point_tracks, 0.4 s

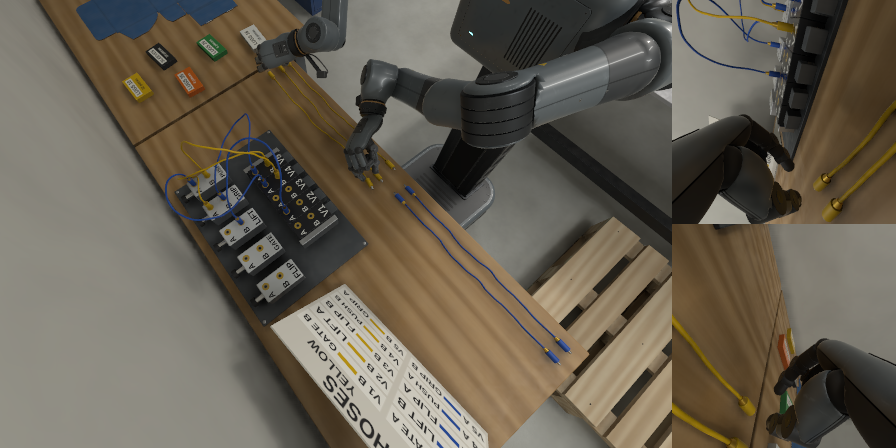R -205 -483 930, -40 -27 88, -89 36 -29, 11, tips 17 27 124, 25 65 125, 6 44 75, -13 40 67. L 84 -132 787, 38 80 46, 75 -56 36, 11, tips 16 -27 124, 25 -65 125, 6 -44 75, -13 -40 67. Base. Camera 754, -5 -34 -94
0: (276.4, 55.2, 0.824)
1: (272.2, 62.2, 0.934)
2: (262.5, 64.3, 0.925)
3: (0.017, 0.027, 0.124)
4: (0.025, 0.065, 0.125)
5: (0.006, 0.044, 0.075)
6: (-0.013, 0.040, 0.067)
10: (351.1, 127.1, 0.732)
11: (372.1, 168.5, 0.792)
12: (363.5, 174.5, 0.781)
13: (0.016, -0.027, 0.124)
14: (0.025, -0.065, 0.125)
15: (0.006, -0.044, 0.075)
16: (-0.013, -0.040, 0.067)
base: (0.000, 0.000, 0.000)

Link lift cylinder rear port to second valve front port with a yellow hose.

0: (280.6, 66.6, 0.853)
1: (274.7, 69.5, 0.959)
2: (265.4, 71.7, 0.950)
4: (0.025, 0.065, 0.124)
6: (-0.013, 0.040, 0.066)
10: (352.0, 132.0, 0.767)
11: (371.0, 173.5, 0.819)
12: (362.1, 178.4, 0.808)
13: (0.017, -0.027, 0.124)
